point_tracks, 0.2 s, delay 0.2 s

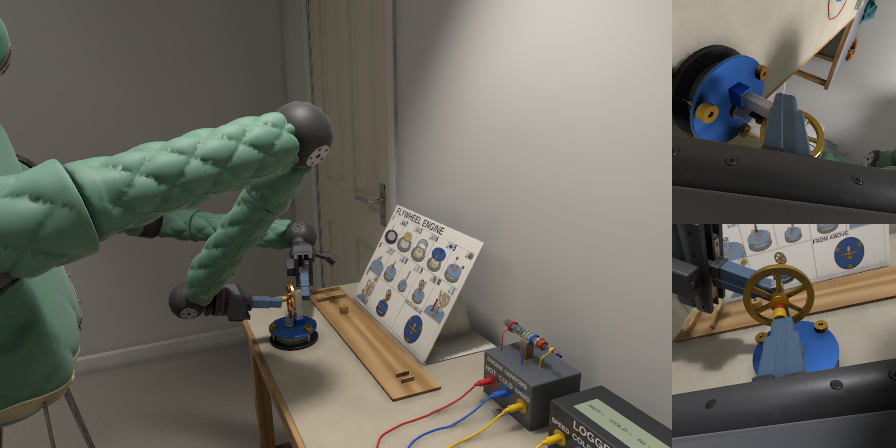R -145 191 1265, 92 9 38, 35 23 -91, 0. L -76 177 1300, 10 68 -73, 0 -73 -68, 0. Base. Camera 615, -5 -96 -26
0: (226.1, 300.1, 1.220)
1: (274.4, 300.1, 1.274)
2: (276.5, 303.1, 1.256)
10: (302.1, 258.7, 1.387)
11: (304.5, 291.1, 1.293)
12: (304.8, 296.2, 1.307)
base: (0.000, 0.000, 0.000)

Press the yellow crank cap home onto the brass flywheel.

0: (223.2, 300.6, 1.218)
1: (271.7, 300.6, 1.273)
2: (273.7, 303.7, 1.254)
